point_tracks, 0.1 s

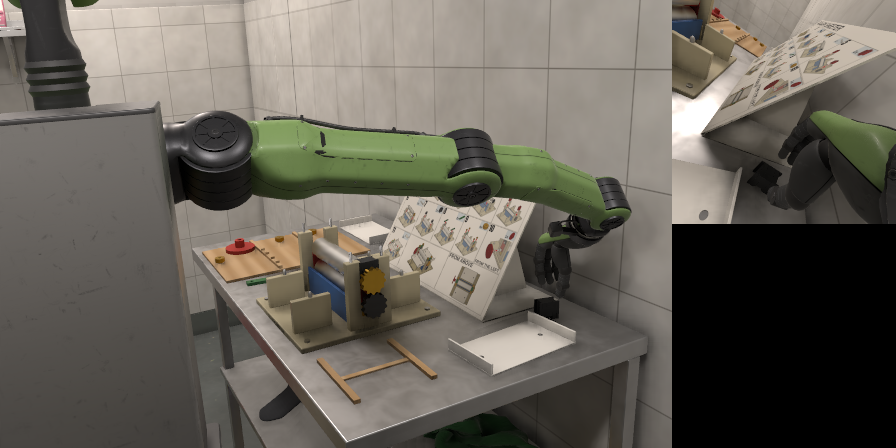R 408 113 1149, 5 93 36, -18 -35 92, 39, tips 15 20 124, 21 74 126, 4 74 125, -13 74 121. Base. Camera 533, -6 -96 -28
0: (556.9, 223.8, 1.106)
1: (559.5, 290.1, 1.122)
2: (543.5, 276.3, 1.176)
3: (0.015, 0.020, 0.124)
4: (0.021, 0.074, 0.126)
5: (0.004, 0.074, 0.125)
6: (-0.013, 0.074, 0.121)
base: (0.000, 0.000, 0.000)

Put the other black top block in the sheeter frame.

0: (552.6, 222.9, 1.115)
1: (555.2, 288.7, 1.132)
2: (539.5, 275.1, 1.186)
3: (0.015, 0.021, 0.124)
4: (0.021, 0.074, 0.125)
